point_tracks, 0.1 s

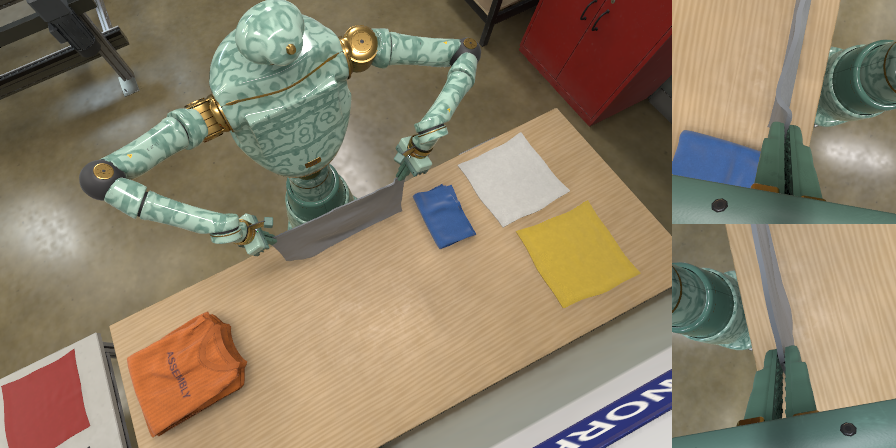R -196 47 1159, 42 17 89, 43 82 -37, 5. L 204 -151 1196, -24 49 83, -44 -82 36, 3. Base. Camera 2189, -9 -36 -93
0: (245.6, 232.5, 1.052)
1: (269.0, 235.1, 1.163)
2: (272.0, 242.0, 1.154)
10: (416.2, 149.7, 1.096)
11: (398.3, 171.9, 1.200)
12: (401.8, 177.5, 1.192)
base: (0.000, 0.000, 0.000)

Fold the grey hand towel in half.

0: (245.5, 232.5, 1.052)
1: (268.8, 234.8, 1.164)
2: (272.0, 242.3, 1.154)
10: (416.1, 149.6, 1.096)
11: (398.4, 172.1, 1.200)
12: (401.6, 177.2, 1.193)
